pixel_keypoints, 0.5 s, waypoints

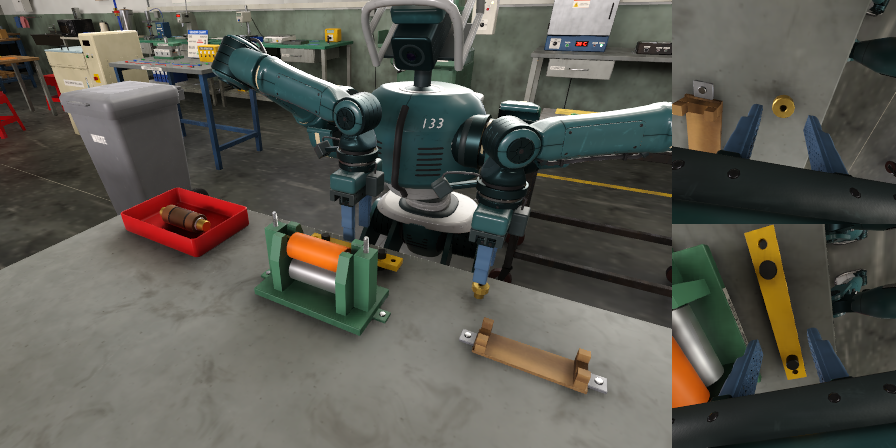R 39 6 728, 2 87 49, 51 -43 75, 50. L 242 69 637, 2 87 50, 51 -44 74, 46. Base. Camera 1294, -2 -87 -50

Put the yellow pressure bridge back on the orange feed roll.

R516451541 L660464500 B500500500
